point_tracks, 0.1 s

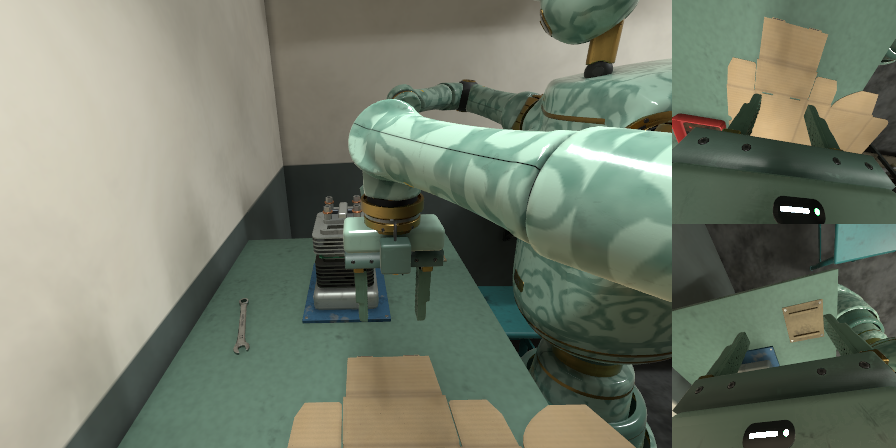R 187 -120 988, 6 92 38, 100 -4 -6, 104. L 71 109 450, 6 92 39, 100 -4 -6, 61. Base. Camera 458, -6 -92 -38
0: (401.9, 137.1, 0.943)
1: (379.3, 181.5, 0.992)
2: (423.7, 179.4, 0.984)
10: (390.9, 221.5, 0.404)
11: (422.7, 307.2, 0.448)
12: (359.1, 308.6, 0.453)
base: (0.000, 0.000, 0.000)

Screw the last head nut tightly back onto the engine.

done
